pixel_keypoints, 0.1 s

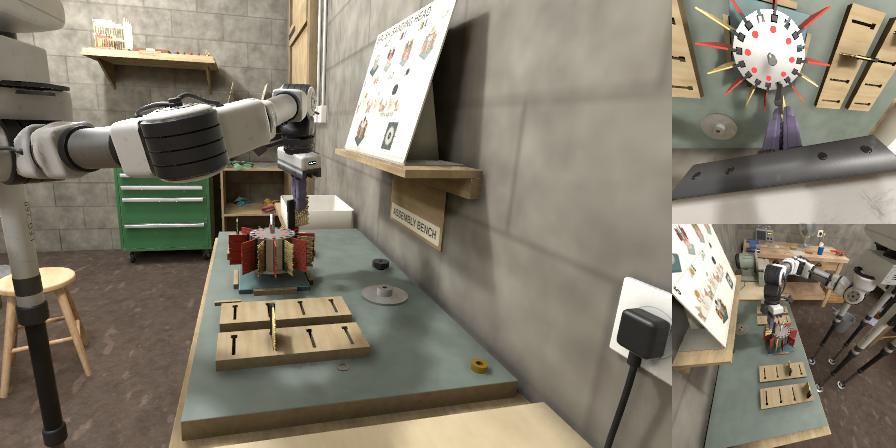R -83 -46 914, -2 92 39, -57 -33 75, 2. Base. Camera 377, 3 -97 -24

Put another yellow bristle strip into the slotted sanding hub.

R462394500464473503460471497 B500500500
